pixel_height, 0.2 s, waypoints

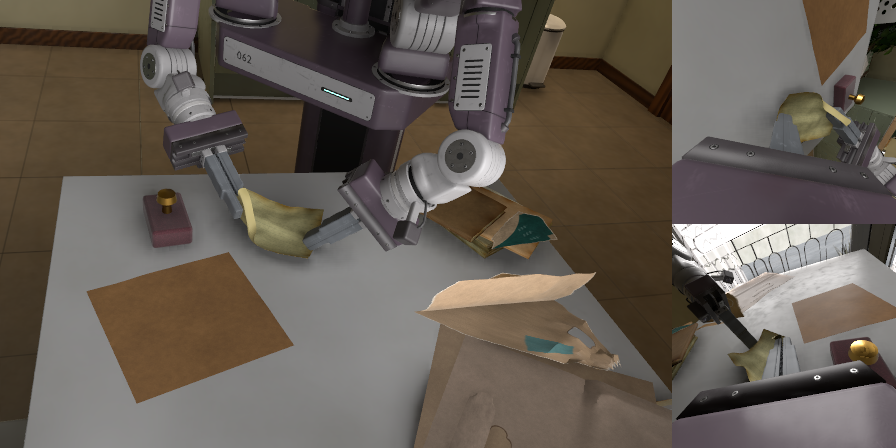R -58 513 682, 54 40 -74, -83 10 -55, 2. L 54 542 667, -64 74 19, -71 -67 22, 0. Camera 559, 10 61 79, 99 -16 0

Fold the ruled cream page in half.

R237206044496496507498 L314239014500500498501
